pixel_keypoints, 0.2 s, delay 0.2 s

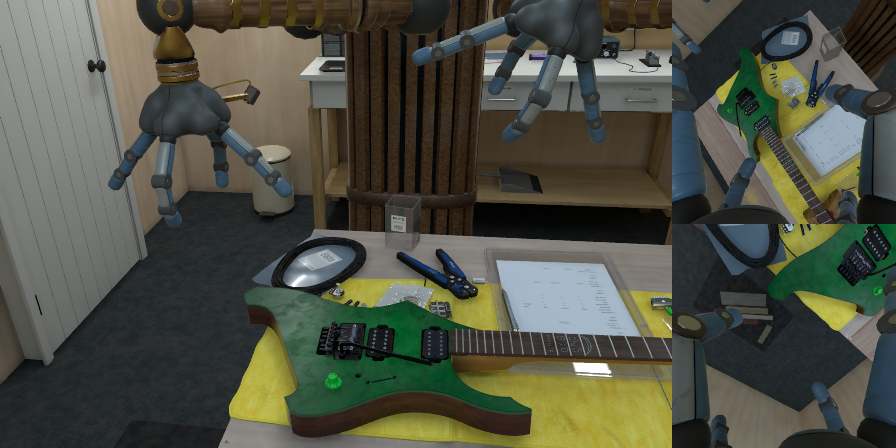R -217 -43 939, 6 91 40, -26 40 -88, 142, tips 0 -85 179, 146 0 157, 0 77 179, -146 0 157. L 247 -171 873, -38 74 56, 8 -57 82, 141, tips 0 84 179, 146 0 157, 0 -76 179, -146 0 157. Camera 1532, -4 -89 -45

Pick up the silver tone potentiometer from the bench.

R382370529408455515375503544t500513500i500500500m500482500r500500500 L740256465665312454680389490t500487500i500500500m500519500r500500500
